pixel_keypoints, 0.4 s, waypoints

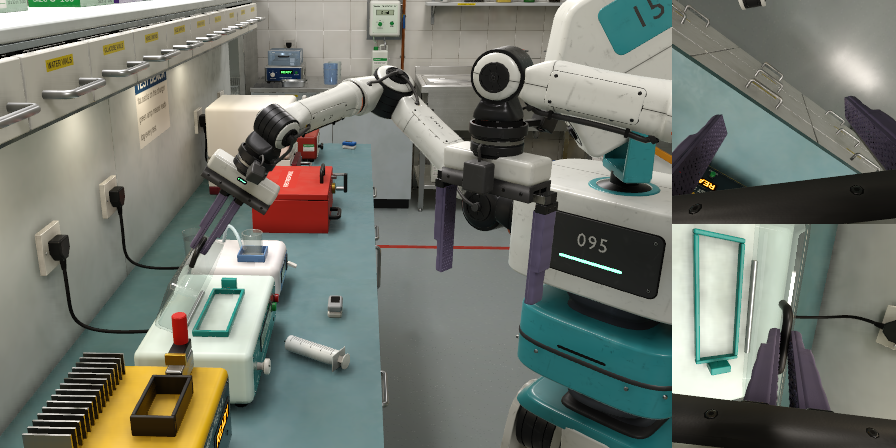R -243 36 1265, -55 78 30, -83 -53 -15, 10. L 195 68 906, 0 94 33, 68 24 -69, 128. Camera 698, 0 -94 -33

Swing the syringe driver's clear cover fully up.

R375450502347532501338523502 L654444500698603500604553500
